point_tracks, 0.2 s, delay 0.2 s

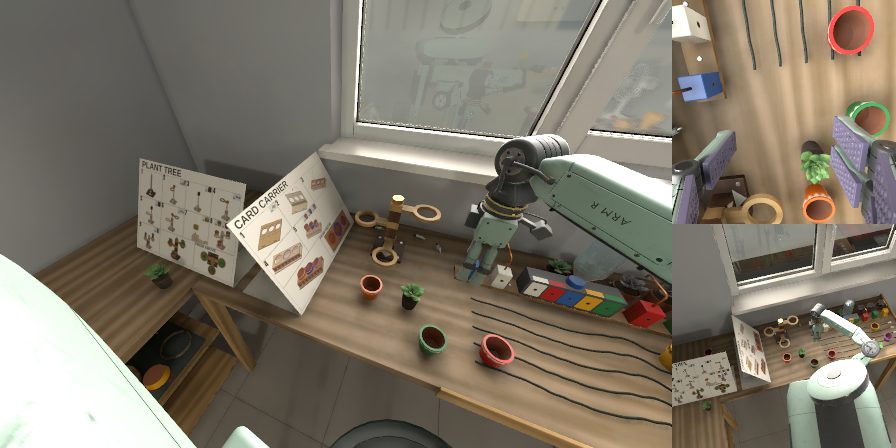R 305 87 521, 0 77 64, -48 56 -67, 80. Base. Camera 574, 0 -77 -64
0: (493.9, 220.0, 0.445)
1: (472.5, 247.4, 0.555)
2: (468.6, 277.6, 0.487)
base: (0.000, 0.000, 0.000)

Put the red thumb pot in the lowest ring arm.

0: (525.3, 267.7, 0.411)
1: (491.4, 285.7, 0.524)
2: (500.4, 327.0, 0.450)
